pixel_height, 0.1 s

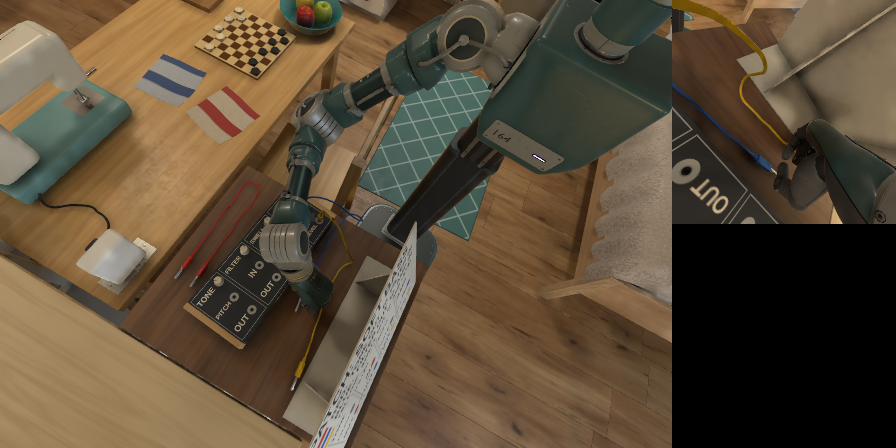R 30 749 122, -27 95 -16, 91 19 -38, 0, tips 18 37 107, 19 57 108, 6 43 75, -10 40 66, -22 39 60. Base. Camera 796, 13 92 37, 99 -13 0

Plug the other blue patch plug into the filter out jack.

R304294040504501500500t500500500i500500500m500500500r500500500l500501500 B500500500
